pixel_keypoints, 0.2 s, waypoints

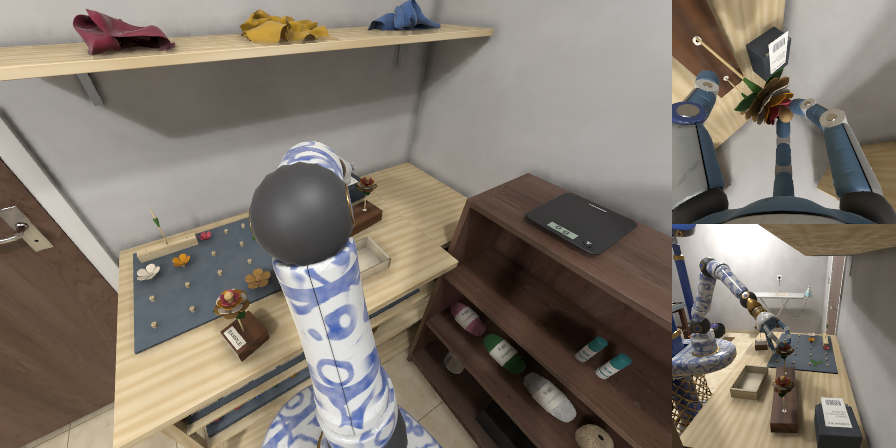R 8 -149 812, 11 -16 98, 6 -98 -17, 61, tips 0 -83 146, 14 8 149, -14 7 148. Base. Camera 1504, 0 -76 -65

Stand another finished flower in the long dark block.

R503425515505441511506408513t500500500i496499499m504500499 B500500500
